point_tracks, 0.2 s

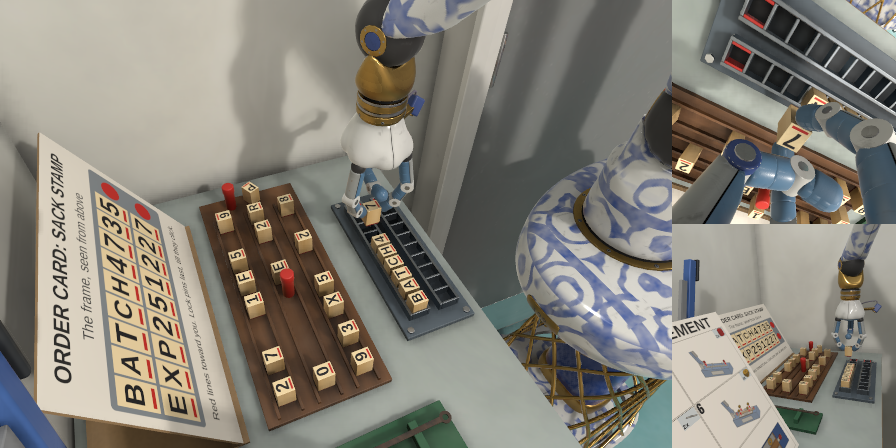R 48 -33 679, -4 68 74, 39 69 -61, 29, tips 0 29 102, 17 9 147, -17 9 147. Base. Camera 568, 1 -68 -73
0: (377.0, 131.1, 0.591)
1: (361.2, 188.9, 0.694)
2: (376.0, 211.3, 0.664)
3: (0.000, 0.029, 0.102)
4: (0.017, 0.009, 0.147)
5: (-0.017, 0.009, 0.147)
base: (0.000, 0.000, 0.000)

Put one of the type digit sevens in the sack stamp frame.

0: (382.1, 138.4, 0.604)
1: (368.5, 196.9, 0.703)
2: (378.8, 212.4, 0.683)
3: (0.000, 0.028, 0.102)
4: (0.010, 0.008, 0.146)
5: (-0.010, 0.008, 0.144)
